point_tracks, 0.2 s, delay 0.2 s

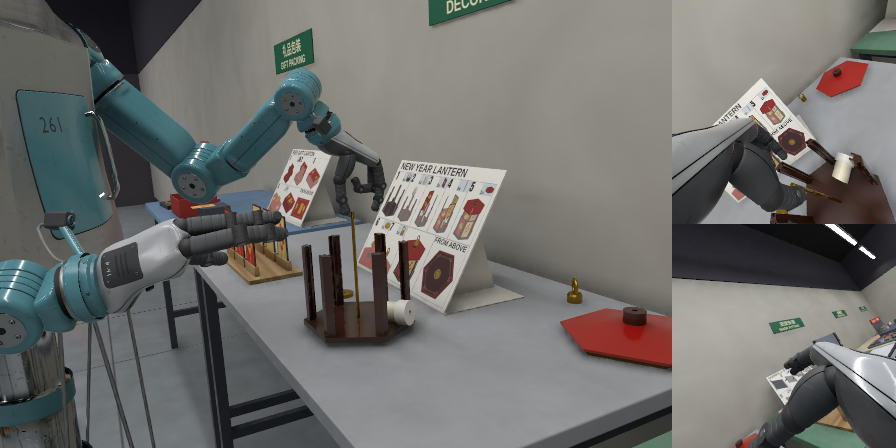R -97 19 560, 77 -5 64, 59 -33 -73, 96, tips 15 -12 123, 21 106 124, 4 106 125. L 44 -33 964, 4 98 19, -88 12 -46, 28, tips 15 -17 124, 15 -77 125, 6 -43 74. Base. Camera 385, -7 -98 -19
0: (123.8, 251.0, 0.483)
1: (217.1, 257.6, 0.602)
2: (269.7, 223.2, 0.517)
3: (0.015, -0.012, 0.123)
4: (0.021, 0.106, 0.124)
5: (0.004, 0.106, 0.125)
10: (357.8, 136.6, 0.942)
11: (347.9, 206.1, 0.953)
12: (371.2, 203.3, 0.975)
13: (0.015, -0.017, 0.124)
14: (0.015, -0.077, 0.125)
15: (0.006, -0.043, 0.074)
base: (0.000, 0.000, 0.000)

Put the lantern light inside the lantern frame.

0: (123.8, 250.9, 0.483)
1: (217.1, 257.5, 0.602)
2: (269.7, 223.1, 0.518)
10: (366.3, 146.5, 0.938)
11: (361.7, 216.8, 0.937)
12: (379.5, 213.1, 0.971)
15: (0.006, -0.044, 0.075)
